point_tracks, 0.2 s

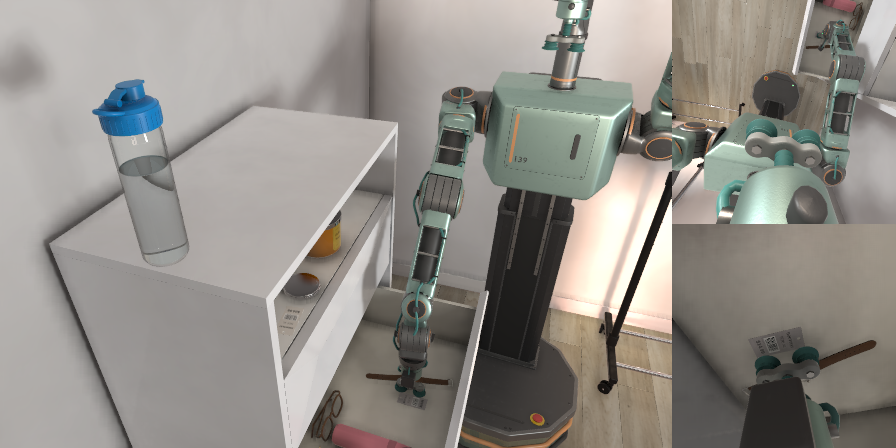R 191 428 1301, 3 85 53, -94 -17 31, 40. L 453 -349 1008, 3 84 54, -91 -20 36, 40. Camera 1794, -3 -84 -54
0: (411.7, 356.0, 1.237)
1: (420.6, 392.0, 1.292)
2: (397.8, 385.7, 1.310)
10: (575.9, -17.7, 0.943)
11: (546.0, 47.1, 1.019)
12: (578.2, 49.5, 0.997)

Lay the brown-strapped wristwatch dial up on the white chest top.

0: (417.0, 343.3, 1.251)
1: (425.6, 379.3, 1.306)
2: (402.9, 373.2, 1.325)
10: (576.1, -17.9, 0.944)
11: (546.2, 46.8, 1.019)
12: (578.4, 49.2, 0.998)
